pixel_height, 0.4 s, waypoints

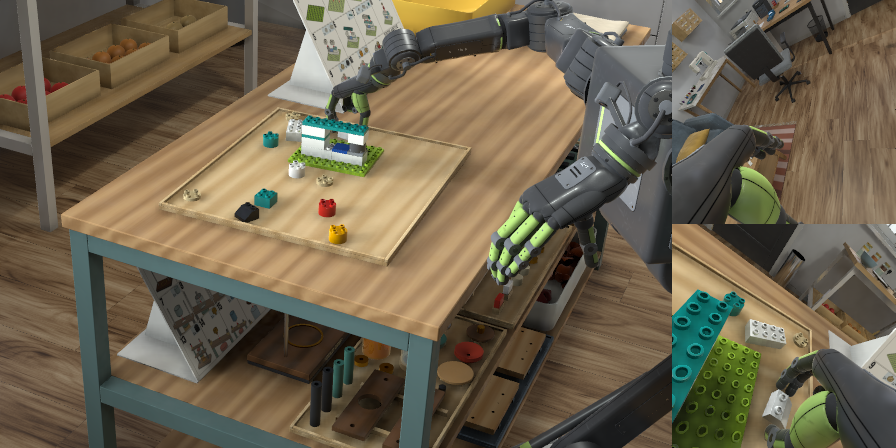R 64 886 1997, 0 100 1, -82 -1 58, 41, tips 14 19 124, 23 75 125, 6 75 125, -10 40 66, -21 39 59. L 269 618 1041, 0 100 0, 98 0 19, 96, tips 15 12 123, 21 -106 124, 4 -106 125, -13 -107 122, -28 -104 102. Base. Camera 912, 2 49 87, 100 -4 0

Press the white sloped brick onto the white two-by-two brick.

R347128027500500500491t501505500i500496500m500496500r500500501l500500499 L544261293 B500500500
